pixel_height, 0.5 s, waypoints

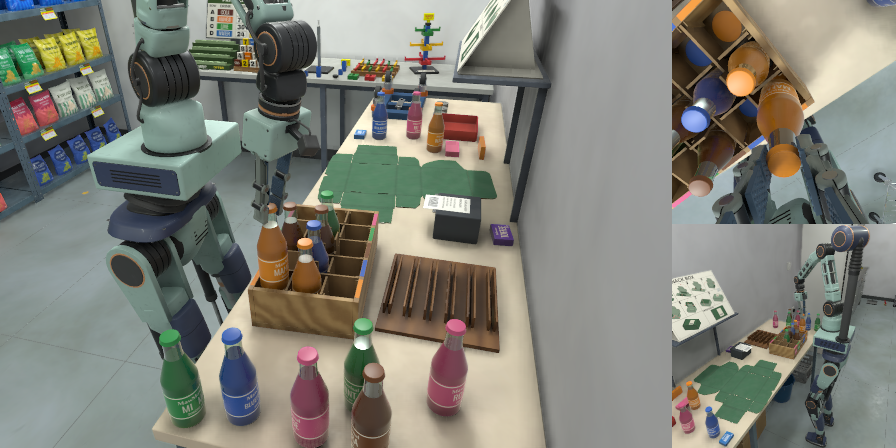R -119 402 727, -17 98 12, -57 0 -82, 26. Base. Camera 655, 0 52 86, 100 0 0

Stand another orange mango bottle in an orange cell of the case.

R271237188500500500488 B500500500
